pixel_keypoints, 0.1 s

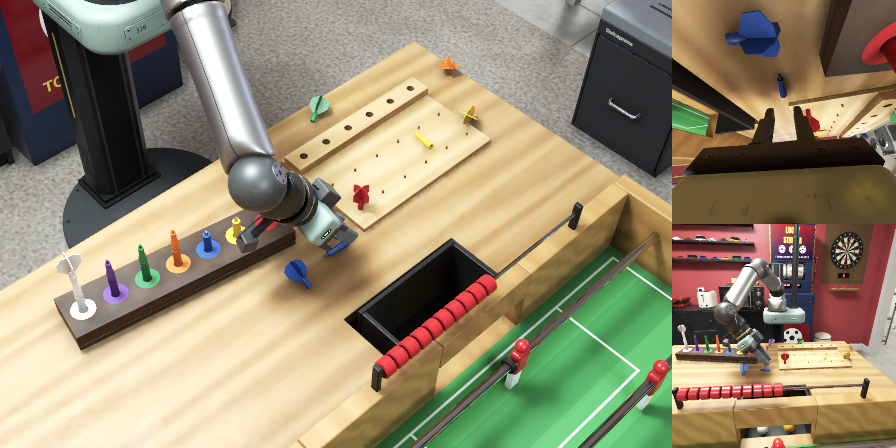R 9 6 1420, 50 27 82, -54 -64 54, 27. Base. Camera 1130, 1 -65 -76

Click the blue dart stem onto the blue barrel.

R463480504514525505496496505 B500500500
